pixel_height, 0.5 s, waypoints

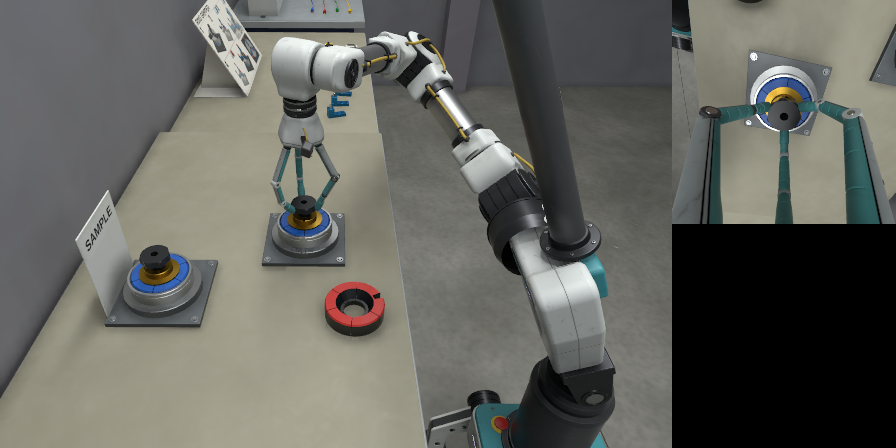R -64 594 831, 0 100 0, -94 0 33, 44, tips 0 -28 198, 24 15 199, -24 15 199. Base. Camera 693, 0 62 79, 100 0 0

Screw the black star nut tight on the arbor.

R303202099499641500485t500529491i465477485m536476484 B500500500
